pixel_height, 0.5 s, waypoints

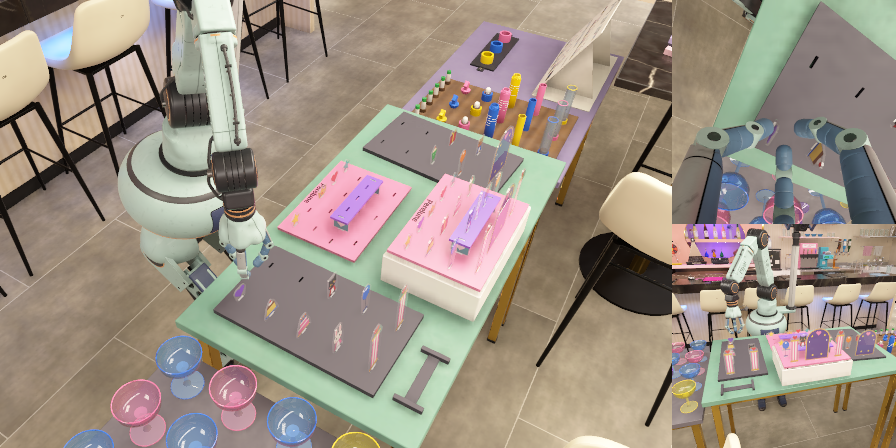R -172 933 848, 0 100 1, 86 1 -51, 24, tips 0 -21 146, 17 11 146, -18 10 146. Base. Camera 1019, 1 69 72, 100 -1 0

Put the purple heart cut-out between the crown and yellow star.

R239279072499499501499t500500500i500500500m500500500 B500500500
